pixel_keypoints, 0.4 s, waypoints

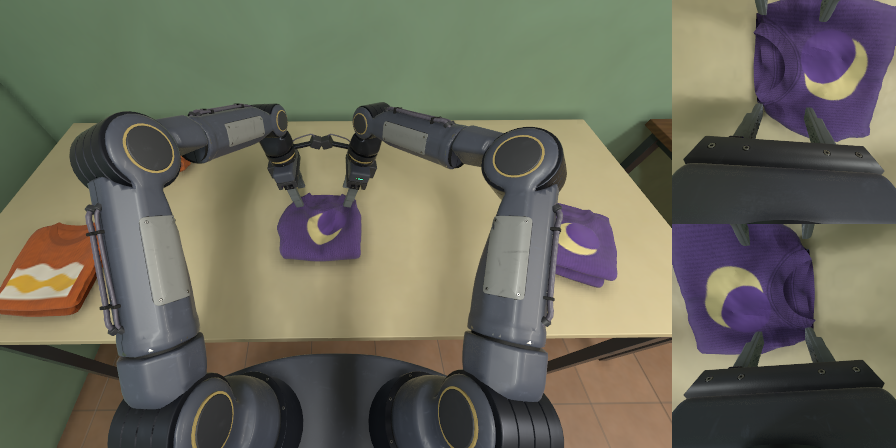R 31 -83 802, -22 61 76, 0 -78 62, 60. L -97 -83 802, 22 61 77, 1 78 -62, 60. Base. Head 0 54. Camera 680, 0 -58 -81

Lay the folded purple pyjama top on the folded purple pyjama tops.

R518415536507480531506449531 L453415536467480531469449530 B500500500
